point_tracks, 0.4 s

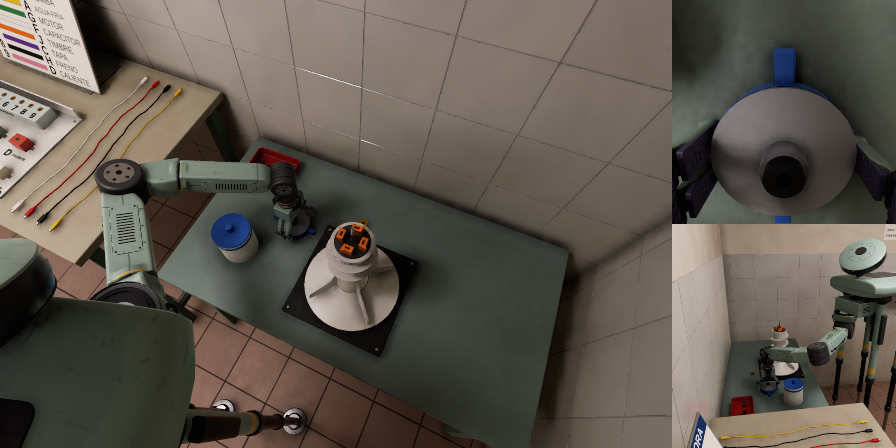R -130 -1 1171, 3 47 88, 43 -81 41, 98. Base. Camera 1029, -3 -47 -88
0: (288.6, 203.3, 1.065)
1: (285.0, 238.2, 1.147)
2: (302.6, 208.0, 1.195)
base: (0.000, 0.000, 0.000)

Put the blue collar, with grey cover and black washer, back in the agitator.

0: (286.4, 194.5, 1.020)
1: (283.5, 230.4, 1.104)
2: (300.7, 201.4, 1.149)
